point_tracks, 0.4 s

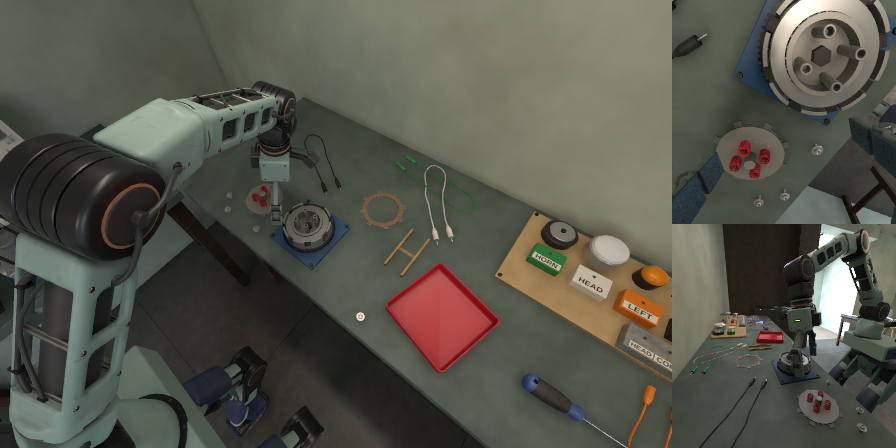R -150 -64 776, -13 54 83, 8 84 -54, 138. Base. Camera 689, -9 -53 -84
0: (275.0, 165.7, 0.676)
1: (277.5, 175.1, 0.818)
2: (276.2, 224.1, 0.734)
base: (0.000, 0.000, 0.000)

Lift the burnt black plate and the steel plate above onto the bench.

0: (302.1, 183.0, 0.642)
1: (299.7, 190.1, 0.784)
2: (301.0, 243.0, 0.699)
